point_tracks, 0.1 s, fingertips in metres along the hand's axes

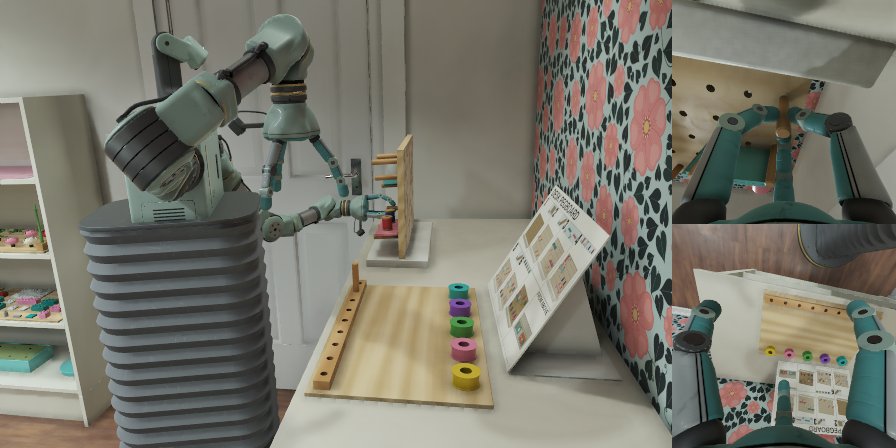R -69 -55 894, 5 96 27, 50 -25 83, 142, tips 0 -82 147, 71 41 147, -71 41 147. L 199 -56 1856, 97 1 -22, 20 40 89, 11, tips 0 13 145, 12 -7 145, -12 -7 145. Base. Camera 530, -5 -96 -26
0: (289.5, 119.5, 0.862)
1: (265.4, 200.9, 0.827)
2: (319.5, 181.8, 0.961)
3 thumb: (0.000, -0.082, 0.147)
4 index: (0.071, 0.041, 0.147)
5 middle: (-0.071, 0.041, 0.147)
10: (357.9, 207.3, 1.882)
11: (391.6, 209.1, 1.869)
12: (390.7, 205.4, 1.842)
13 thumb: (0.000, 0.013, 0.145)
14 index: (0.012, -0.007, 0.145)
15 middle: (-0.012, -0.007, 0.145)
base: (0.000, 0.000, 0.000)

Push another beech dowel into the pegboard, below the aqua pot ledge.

0: (289.8, 119.5, 0.862)
1: (265.6, 201.0, 0.827)
2: (319.7, 181.9, 0.961)
10: (358.4, 207.1, 1.882)
11: (392.0, 208.3, 1.864)
12: (391.4, 205.9, 1.846)
13 thumb: (0.000, 0.007, 0.142)
14 index: (0.003, -0.003, 0.141)
15 middle: (-0.004, -0.003, 0.141)
base: (0.000, 0.000, -0.001)
